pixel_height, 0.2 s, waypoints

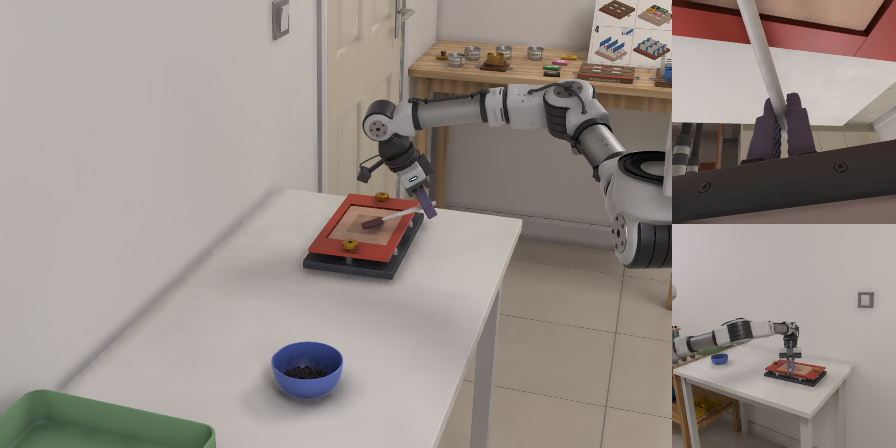R 193 750 1761, 46 88 8, -15 -1 99, 8. Base. Camera 825, 0 41 91, 100 0 0

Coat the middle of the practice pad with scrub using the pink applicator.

R426214075500500497493 B500500500
